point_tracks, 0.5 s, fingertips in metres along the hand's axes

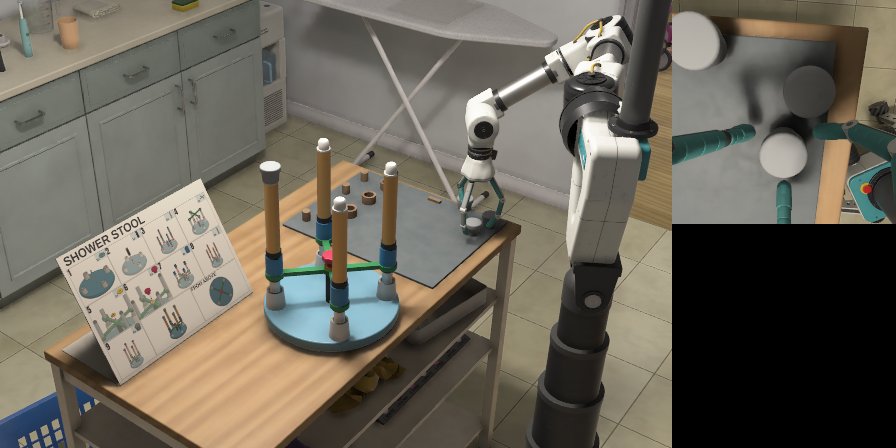R 359 0 2509, 0 85 53, 45 48 -76, 64, tips 0 -38 200, 34 19 199, -33 19 200. Base. Camera 1383, 0 -84 -54
0: (475.9, 183.0, 2.446)
1: (463.5, 215.4, 2.541)
2: (481.4, 230.7, 2.478)
3 thumb: (0.000, -0.038, 0.200)
4 index: (0.034, 0.019, 0.199)
5 middle: (-0.033, 0.019, 0.200)
base: (0.000, 0.000, 0.000)

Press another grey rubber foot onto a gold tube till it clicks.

0: (476.0, 184.8, 2.449)
1: (465.0, 218.1, 2.539)
2: (480.0, 231.1, 2.486)
3 thumb: (0.000, -0.030, 0.200)
4 index: (0.026, 0.016, 0.199)
5 middle: (-0.026, 0.015, 0.200)
